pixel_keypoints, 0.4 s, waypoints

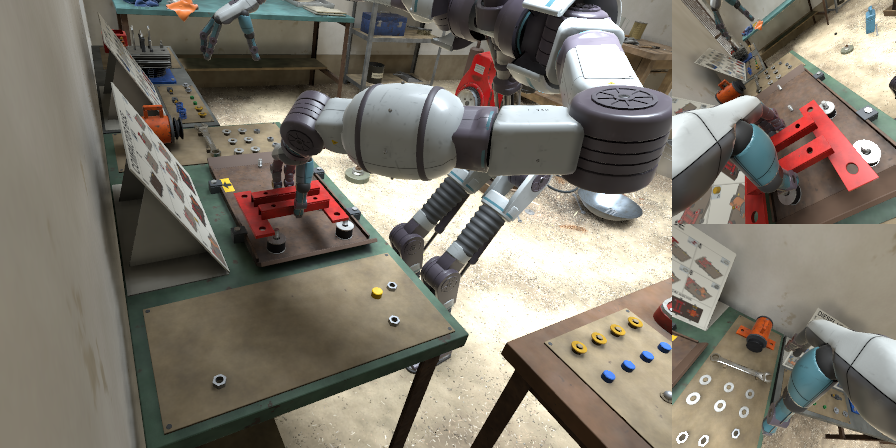R -312 -509 1280, -12 81 57, -94 8 -32, 119, tips 21 -14 152, 30 130 154, 6 130 155. L -99 -56 942, -11 82 56, 43 55 -71, 70, tips 21 -14 153, 34 -104 155, 9 -104 155. Base. Camera 608, 12 -81 -57

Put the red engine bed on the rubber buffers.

R395180500419247500372244500t500500500i500500500m500500500 L457377520460463525448439513t502464493i499519498m499519496 B500500500
